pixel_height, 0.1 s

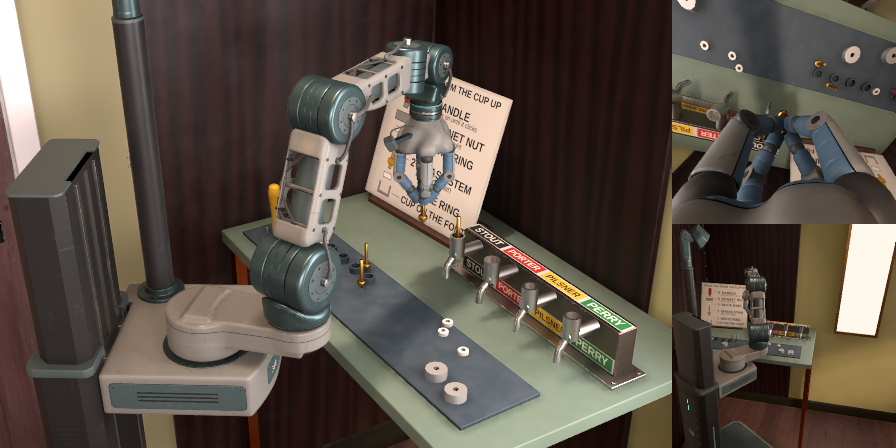R 150 793 1629, 0 100 0, -1 0 100, 3, tips 0 -12 157, 11 0 158, 0 11 157, -11 0 157. Base. Camera 1011, -1 46 89, 100 2 0

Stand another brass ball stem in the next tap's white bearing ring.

R446198222500500500497t500506497i488500493m500488494r513500492 B500500500
